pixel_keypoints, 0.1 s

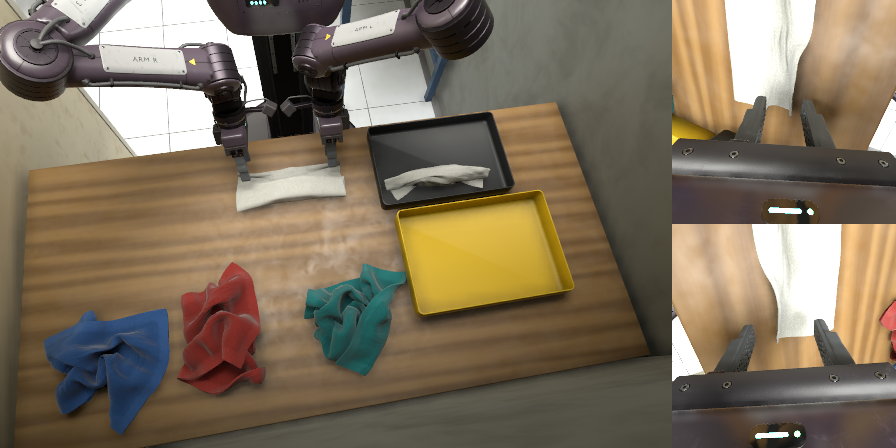R -211 -134 1066, 9 70 71, 13 70 -70, 63. L -13 -160 1081, 4 71 71, -15 -69 70, 37. Base. Camera 1012, 3 -33 -94

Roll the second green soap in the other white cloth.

R392358481409399489409439491 L492341480491383497496422483
